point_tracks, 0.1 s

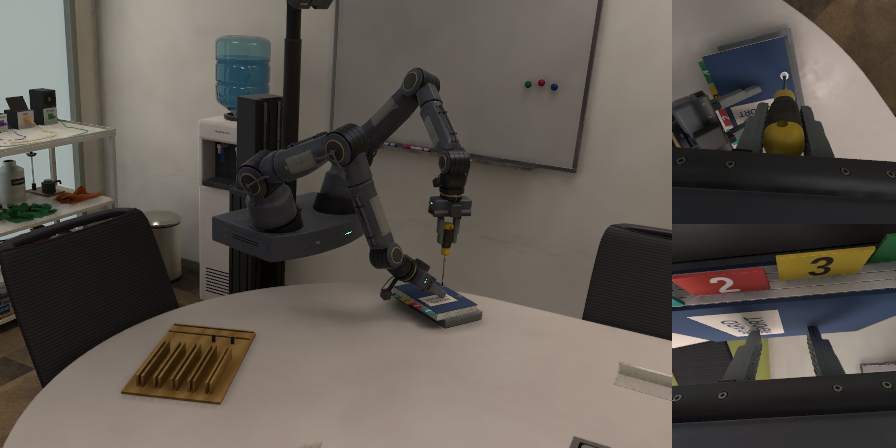R 279 186 2012, 66 46 59, -52 -29 80, 46. L 315 42 2029, -5 95 31, 97 -3 24, 31. Base. Camera 836, 5 -95 -30
0: (408.5, 271.3, 1.940)
1: (441.6, 293.5, 1.985)
2: (426.7, 285.0, 2.038)
10: (450.0, 197.2, 1.993)
11: (454.3, 237.5, 2.036)
12: (437.5, 238.1, 2.023)
base: (0.000, 0.000, 0.000)

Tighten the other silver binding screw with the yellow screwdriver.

0: (408.5, 272.2, 1.942)
1: (441.3, 294.6, 1.986)
2: (426.4, 286.2, 2.039)
10: (449.5, 198.2, 1.996)
11: (449.0, 239.3, 2.029)
12: (441.9, 238.3, 2.035)
